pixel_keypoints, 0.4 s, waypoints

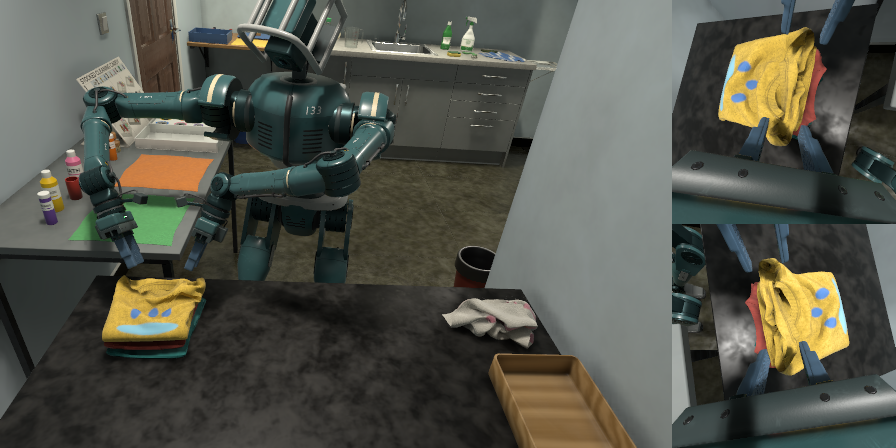R -493 90 1079, 36 92 13, 11 10 -99, 42. L -356 97 1093, -42 91 5, -10 -10 99, 42. Base. Camera 1540, 8 -85 -52

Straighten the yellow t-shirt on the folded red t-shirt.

R274481474302542488294554488 L374487475357547487352558488 B500500500
